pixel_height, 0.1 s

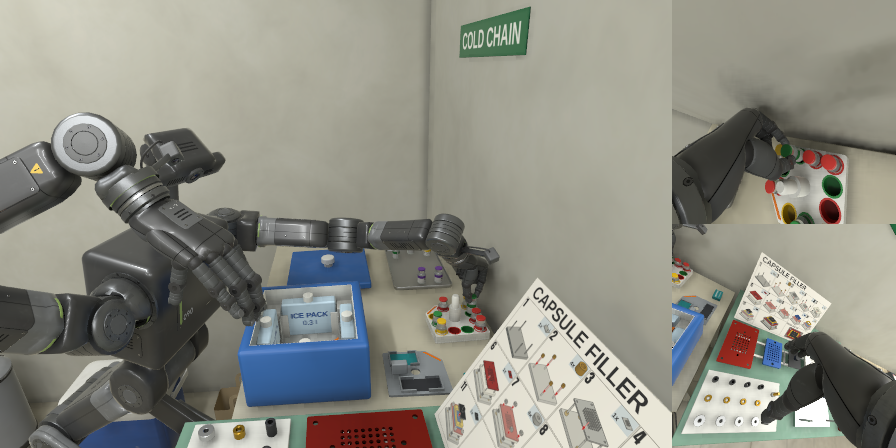R -169 269 447, 0 100 0, 96 0 -27, 96, tips 15 -12 123, 21 106 124, 4 106 125, -13 107 122, -28 104 102. L 304 555 882, 0 100 0, -75 1 -66, 7, tips 16 -31 124, 16 -62 125, 6 -45 63, -10 -42 56, -22 -42 51. Base. Camera 628, -2 36 93, 100 6 0

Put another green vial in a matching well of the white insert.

R214300359t500500500 L471296068501500500493t501489497i501510497m500500500r500501500l501500500
